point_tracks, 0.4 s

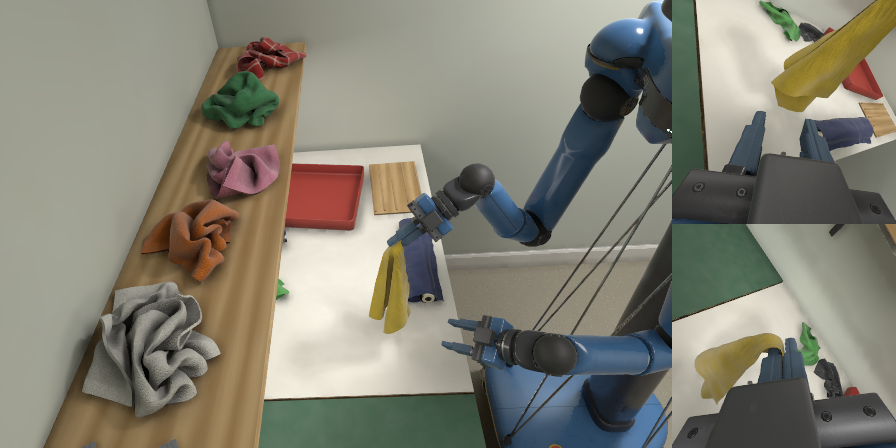R 130 44 1087, -77 61 15, -63 -76 -14, 5. L 256 243 1074, -68 0 74, 35 -88 32, 41. Base. Camera 1855, -8 -73 -68
0: (437.1, 209.5, 1.069)
1: (397.1, 247.2, 1.089)
2: (390.1, 238.5, 1.085)
10: (502.3, 343.5, 0.985)
11: (455.2, 320.5, 1.083)
12: (447.7, 346.8, 1.064)
base: (0.000, 0.000, 0.000)

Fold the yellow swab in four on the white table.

0: (436.4, 209.9, 1.059)
1: (394.9, 246.0, 1.085)
2: (389.5, 238.7, 1.087)
10: (504.2, 339.8, 1.015)
11: (456.7, 318.4, 1.111)
12: (448.2, 344.5, 1.083)
